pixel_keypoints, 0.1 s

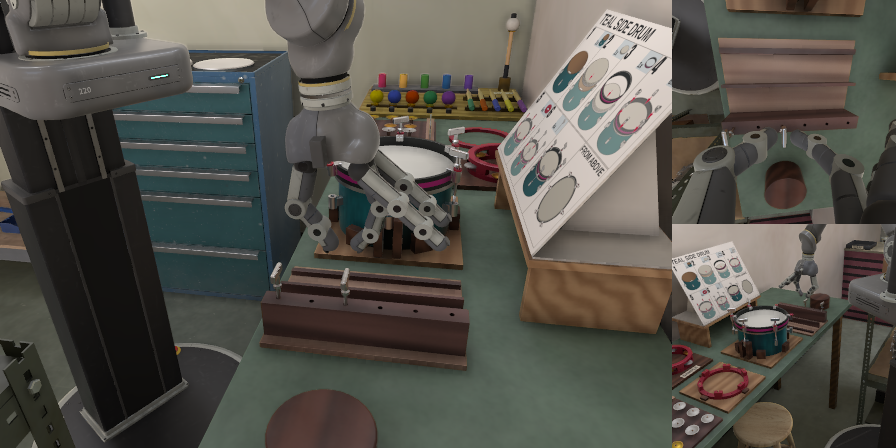R 10 16 647, 12 89 45, 97 1 -26, 15, tips 0 -20 176, 30 125 157, 0 18 178, -30 124 157. Base. Camera 468, -2 -88 -47

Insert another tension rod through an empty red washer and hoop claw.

R496405476493536478523536478t500501500i500500500m500499500r500500500 B500500500
